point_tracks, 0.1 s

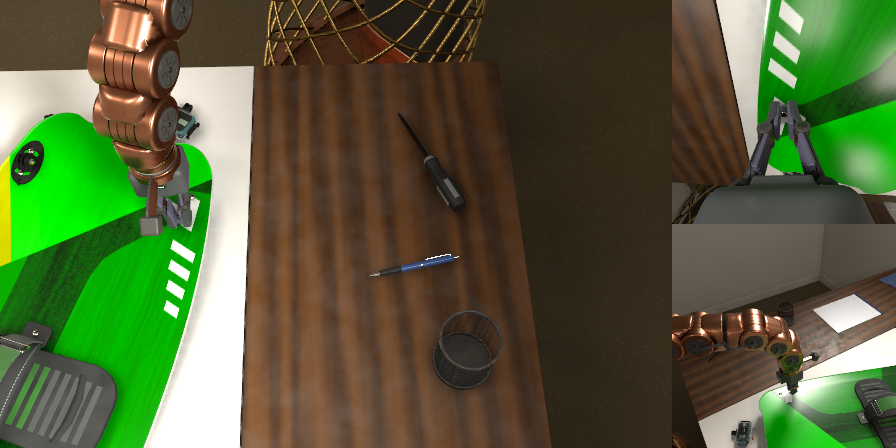R -228 -12 1144, 6 53 85, -100 9 1, 8. Camera 1082, -1 -46 -89
0: (156.7, 165.6, 1.042)
1: (187.1, 213.7, 1.144)
2: (167.7, 215.5, 1.144)

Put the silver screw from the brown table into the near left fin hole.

0: (156.6, 165.4, 1.041)
1: (184.2, 213.8, 1.143)
2: (170.5, 215.0, 1.143)
